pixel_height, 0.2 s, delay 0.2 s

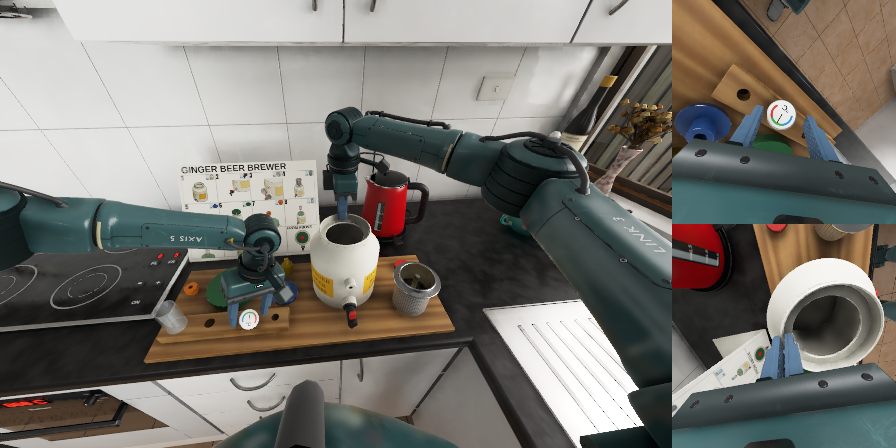R 15 322 463, -1 100 3, 11 3 -99, 5. L -191 456 270, -27 95 -18, -76 -32 -56, 57. Base. Camera 535, 0 61 79, 100 0 0

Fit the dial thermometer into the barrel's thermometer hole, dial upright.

R341213212501500500495 L248318064500500500472 B500500500
